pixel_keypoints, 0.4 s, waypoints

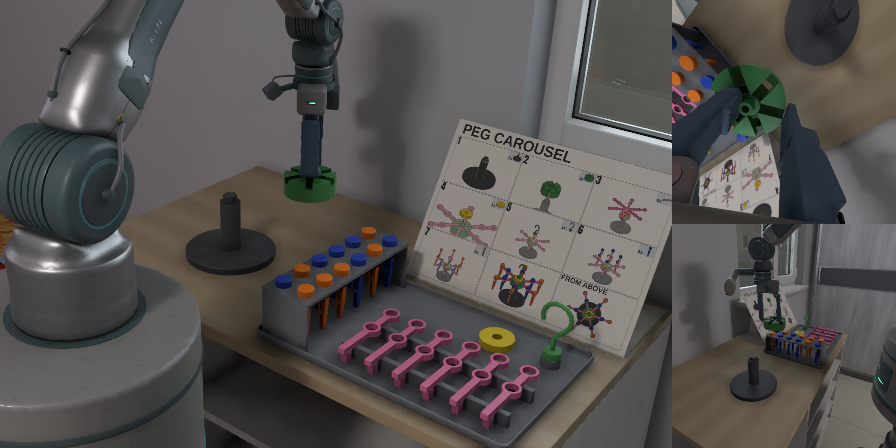R -42 -111 1643, -3 90 43, 4 -42 90, 52. Base. Camera 835, 3 -90 -44

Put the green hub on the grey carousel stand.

R434309534431413537437395530 B500500500
